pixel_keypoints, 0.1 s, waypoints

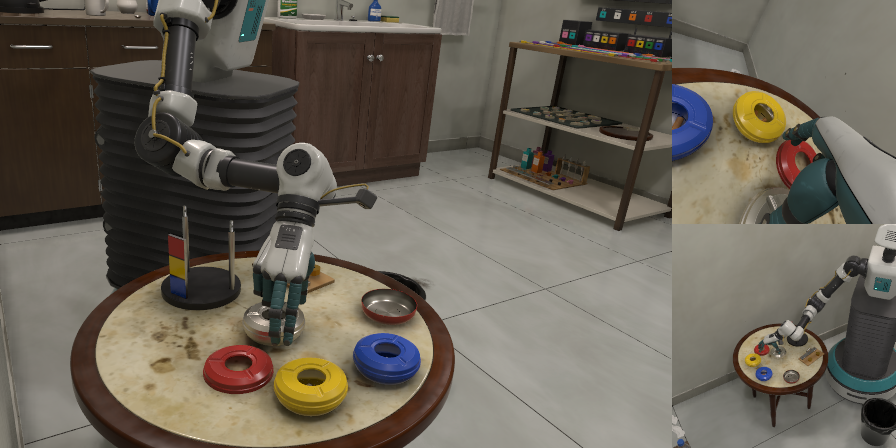R -65 138 870, -6 93 36, -18 34 -92, 96, tips 15 -13 123, 24 105 125, 7 106 126, -10 41 66, -21 39 59. Base. Camera 1030, 6 -92 -38

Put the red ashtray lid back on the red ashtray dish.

R445533480460619478420672484t500500500i500501500m500500500l500500500 B500500499
